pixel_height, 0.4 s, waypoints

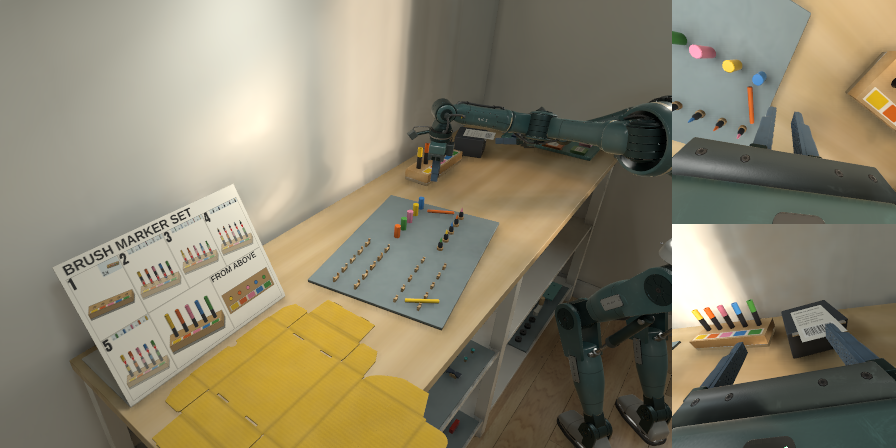R 613 687 1720, -87 18 45, 46 0 89, 110. L 308 689 1393, -2 100 0, 31 0 95, 23. Base. Camera 795, 0 53 85, 100 0 0

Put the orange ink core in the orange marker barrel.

R501134108 L431198056491481467500
